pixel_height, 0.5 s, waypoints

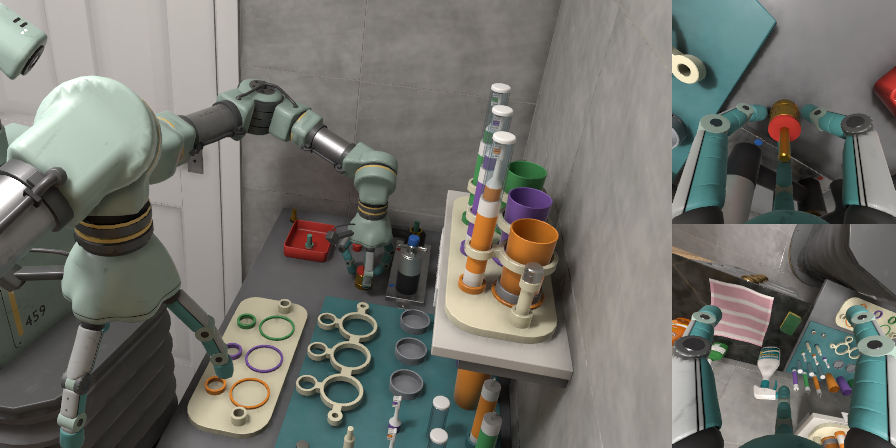R -159 444 434, 0 100 0, 37 0 93, 142, tips 0 -82 147, 71 41 147, -71 41 147. L 116 810 1100, 0 100 0, -86 0 51, 44, tips 0 31 147, 26 -15 146, -26 -15 147. Base. Camera 841, 3 53 85, 100 -7 0

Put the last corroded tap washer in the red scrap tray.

R133369396500500500500 L369247095500500500499t500500500i500500500m499499500 B500500500
